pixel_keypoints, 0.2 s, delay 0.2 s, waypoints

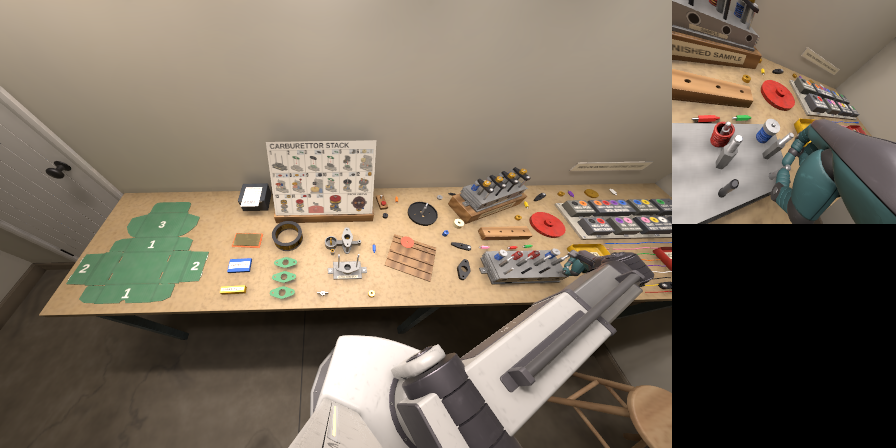R 820 163 804, -4 59 81, 70 -56 44, 0, tips 18 38 104, 19 56 103, 7 32 70, -8 28 64, -17 31 56. Base. Camera 1678, 0 -58 -82

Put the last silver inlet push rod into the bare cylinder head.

R768534460733565462734556468t499490500i498509501m500501507r500500504l500500506 B500500500
